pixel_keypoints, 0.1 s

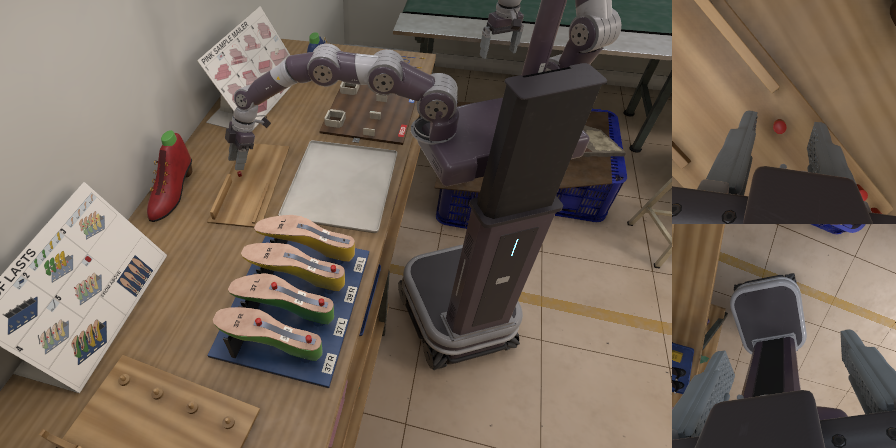R 529 -564 1585, 4 66 75, 97 -22 13, 94. L -322 -202 1572, -27 77 57, -51 -62 60, 46. Base. Camera 1946, -4 -66 -75

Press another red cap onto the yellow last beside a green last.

R668187500 L405357501395398501403414501
